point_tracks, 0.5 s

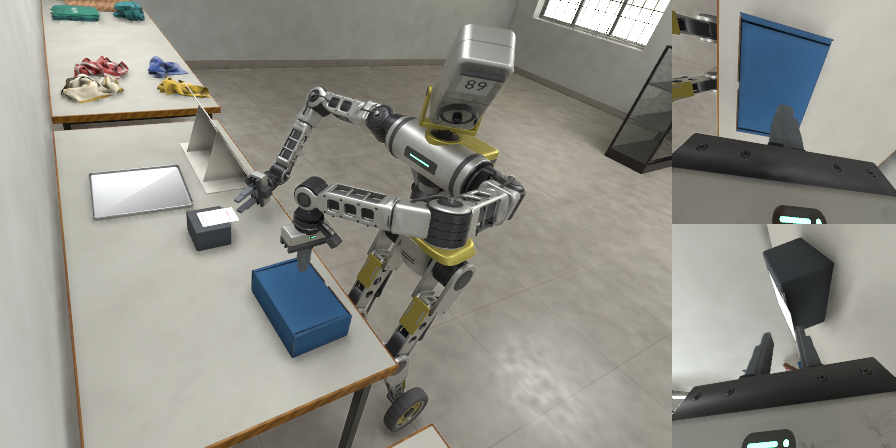R -314 -63 1378, -54 58 -61, 3 74 67, 32. L -81 101 1030, -14 80 58, -84 22 -50, 0. Base. Camera 892, 14 -80 -58
0: (262.6, 184.5, 1.451)
1: (237.4, 197.4, 1.360)
2: (240.4, 209.6, 1.395)
10: (306.7, 225.3, 0.960)
11: (298.0, 265.5, 1.025)
12: (305.2, 263.3, 1.035)
base: (0.000, 0.000, 0.000)

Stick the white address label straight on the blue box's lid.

0: (256.1, 193.1, 1.443)
1: (230.6, 206.3, 1.352)
2: (232.7, 216.9, 1.380)
10: (306.9, 225.3, 0.960)
11: (298.2, 265.5, 1.025)
12: (305.5, 263.3, 1.035)
